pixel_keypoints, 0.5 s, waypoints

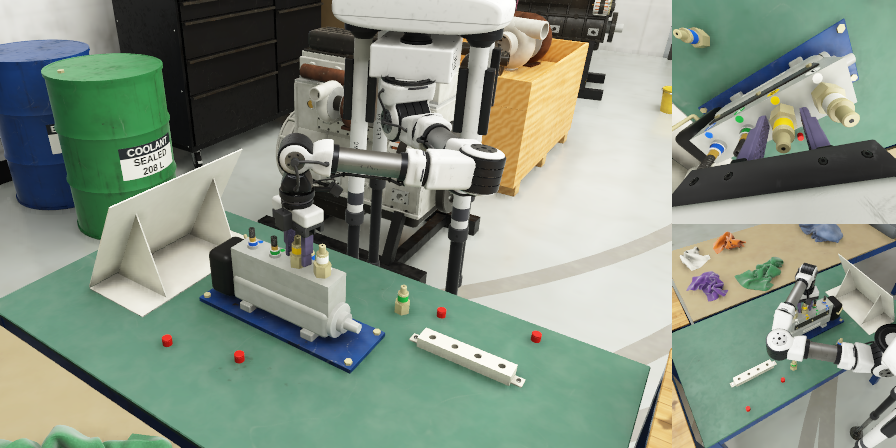R -78 64 1181, -1 87 49, 65 38 -66, 44. Base. Camera 809, 1 -87 -48

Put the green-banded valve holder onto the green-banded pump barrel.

R461445486452515487471534486 B500500500
